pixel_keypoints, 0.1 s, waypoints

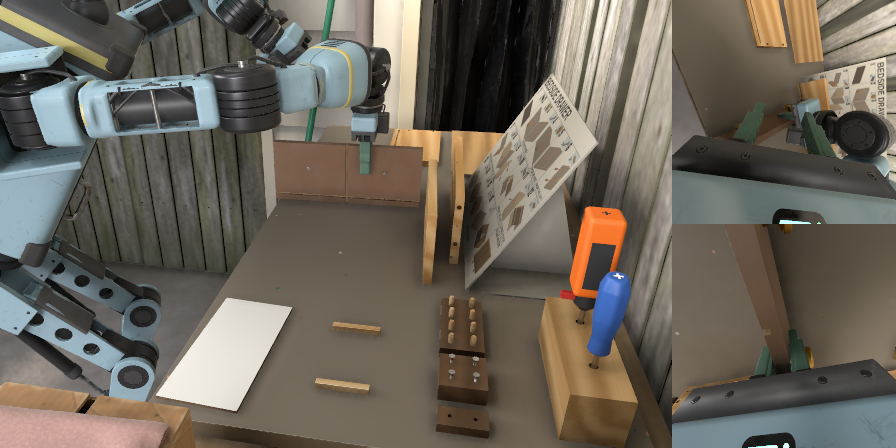R 62 -120 1186, 1 88 47, 16 -47 87, 15. L -37 -294 1184, 71 56 43, 63 -23 -74, 52. Base. Camera 551, 0 -89 -46

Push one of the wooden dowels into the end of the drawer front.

R529328500528414505529409494 L423247497480286470473293485 B500499500
